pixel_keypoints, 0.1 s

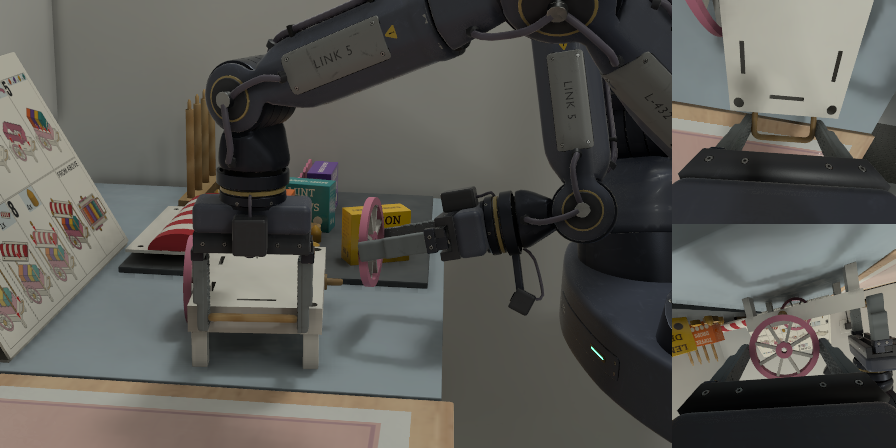R 50 21 1176, -95 16 26, -25 12 -96, 98. L -82 93 1048, -2 96 27, 100 2 0, 87. Base. Camera 444, 2 -96 -28

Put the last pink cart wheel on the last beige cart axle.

R645542508544548498531585505 L407463500456641497360633504 B500500500
